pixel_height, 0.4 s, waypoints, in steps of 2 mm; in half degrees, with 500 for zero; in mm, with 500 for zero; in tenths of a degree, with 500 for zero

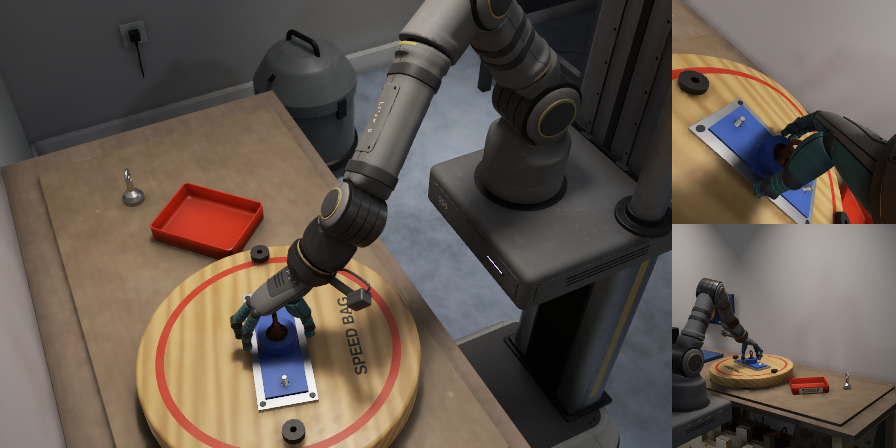R -96 798 600, 0 100 0, -98 0 -19, 70, tips 13 -2 105, 18 80 106, 3 80 105. Base. Camera 1752, -2 70 71, 100 2 0

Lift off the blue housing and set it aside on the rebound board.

R277335477500500500492t500504500i500496500m500495500 B500500500
